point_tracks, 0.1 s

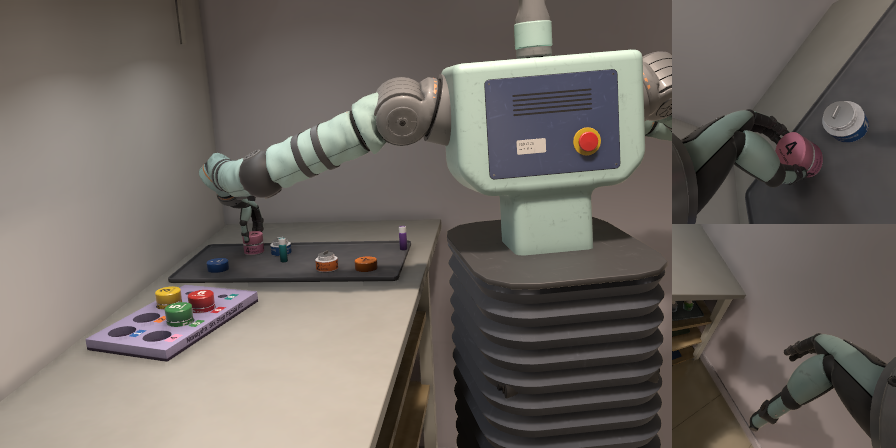R 487 -119 1821, 8 97 25, -7 -24 97, 81, tips 13 -10 103, 18 89 104, 3 90 105. L -207 27 1931, 8 96 26, -35 27 -90, 40, tips 14 -14 104, 22 -67 105, 5 -66 105. Base. Camera 544, -8 -96 -25
0: (546.4, 119.2, 1.792)
1: (554.3, 175.4, 1.773)
2: (540.1, 167.5, 1.870)
3: (0.013, -0.010, 0.103)
4: (0.018, 0.089, 0.104)
5: (0.003, 0.090, 0.105)
10: (244.9, 186.2, 1.900)
11: (244.6, 237.8, 1.904)
12: (255.6, 230.8, 1.958)
13: (0.014, -0.014, 0.104)
14: (0.022, -0.067, 0.105)
15: (0.005, -0.066, 0.105)
base: (0.000, 0.000, 0.000)

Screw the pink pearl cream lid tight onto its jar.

0: (545.8, 119.3, 1.792)
1: (553.9, 175.4, 1.773)
2: (539.7, 167.6, 1.870)
10: (245.2, 189.3, 1.902)
11: (245.7, 239.9, 1.911)
12: (254.7, 234.8, 1.952)
13: (0.017, -0.053, 0.090)
14: (0.019, -0.045, 0.100)
15: (0.005, -0.047, 0.099)
